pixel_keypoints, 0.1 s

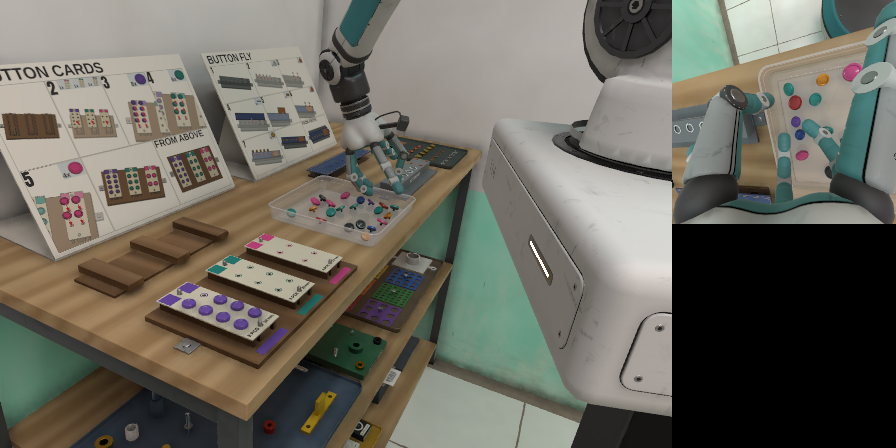R 94 -87 1034, 33 87 36, -94 28 19, 49, tips 0 -32 147, 113 -36 129, 19 26 147, -19 27 147, -113 -37 129. Base. Camera 393, 8 -91 -41

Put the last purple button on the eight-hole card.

R525359498560428505526447499t500500500i500500500m499500500r499500500l500500500
